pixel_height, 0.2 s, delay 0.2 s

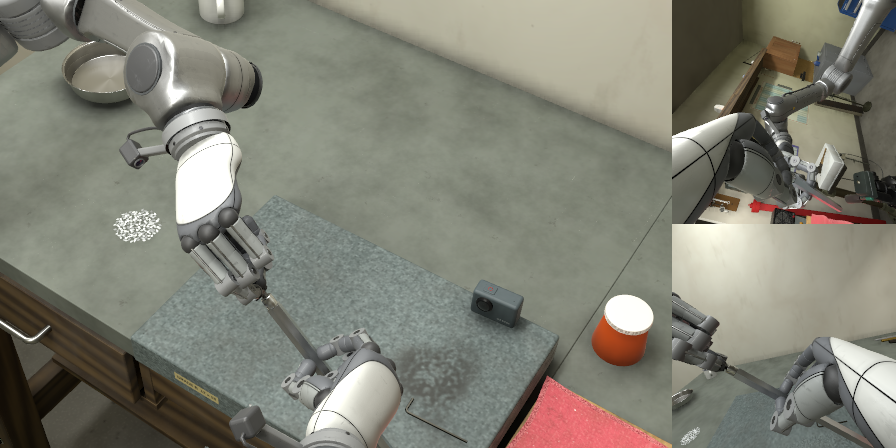R -6 806 579, -39 59 70, 77 -21 61, 0, tips 18 41 123, 19 62 124, 7 49 67, -11 46 60. L -57 742 614, 58 72 -37, 12 37 92, 0, tips 19 -44 122, 19 -60 123, 7 -47 75, -11 -44 67. Camera 1092, 1 73 69, 100 -2 0

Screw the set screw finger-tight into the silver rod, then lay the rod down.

R314360286500500500500t497530482i505474483m500500500r500500500 L261291350528535482501t501492496i501507497m500500496r500499496
